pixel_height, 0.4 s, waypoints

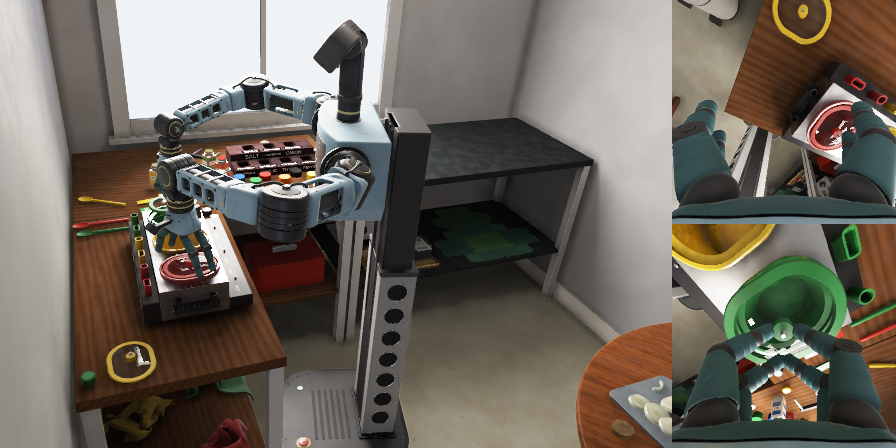R -446 834 1602, 0 100 0, -99 0 15, 15, tips 18 -16 130, 19 15 130, -19 5 126, -19 -5 126. L -306 761 1141, 0 100 0, -77 0 64, 112, tips 19 76 126, 19 -75 126, -19 -75 126, -19 75 126. Base. Camera 1013, 3 49 87, 100 -6 0

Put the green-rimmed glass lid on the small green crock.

R174198163500500500485t501522490i501465477m500477485r500522485 L184257252500500501500i500500500m500500500r500500500
